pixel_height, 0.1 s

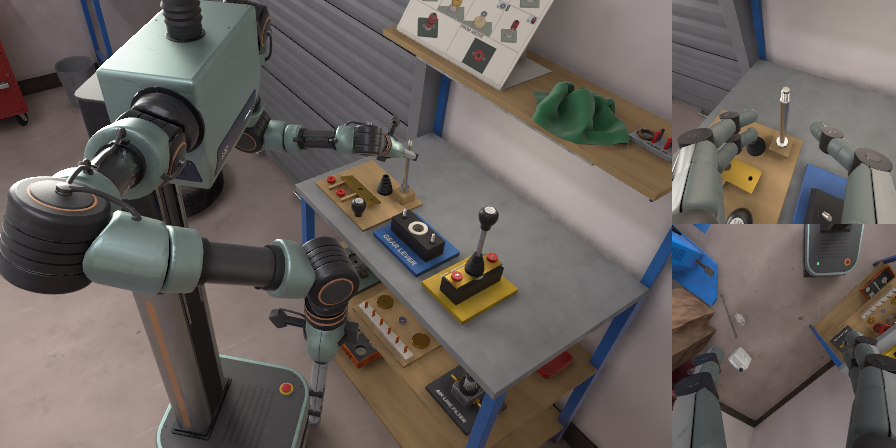R -3 772 494, 0 100 0, 20 0 98, 126, tips 0 -75 146, 12 74 147, -12 74 147. L 207 937 1333, 48 59 65, 80 0 -60, 57, tips 0 38 146, 12 -36 147, -12 -36 147. Base. Camera 1152, 1 68 74, 100 -2 0

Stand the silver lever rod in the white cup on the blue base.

R324373380500500500500 L404151205499500499477t500488500i500513500m500512500 B500500500
